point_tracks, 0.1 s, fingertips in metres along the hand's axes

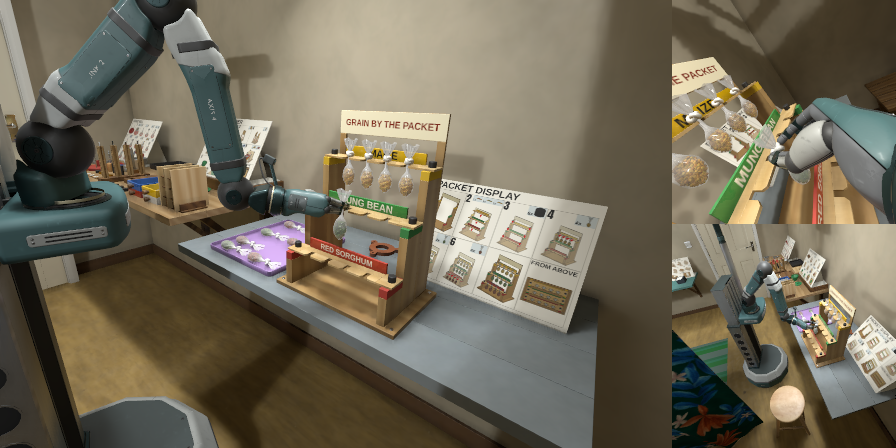R 10 -46 773, 67 3 74, 71 25 -65, 8, tips 15 31 124, 15 62 126, 7 45 63. Base. Camera 446, 4 -94 -33
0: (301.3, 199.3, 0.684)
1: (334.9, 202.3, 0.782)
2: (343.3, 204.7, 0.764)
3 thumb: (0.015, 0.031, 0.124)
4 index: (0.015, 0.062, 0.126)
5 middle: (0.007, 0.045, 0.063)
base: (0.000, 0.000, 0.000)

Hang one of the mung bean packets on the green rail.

0: (306.7, 198.1, 0.694)
1: (339.7, 201.6, 0.790)
2: (345.9, 203.3, 0.778)
3 thumb: (0.015, 0.040, 0.122)
4 index: (0.017, 0.052, 0.122)
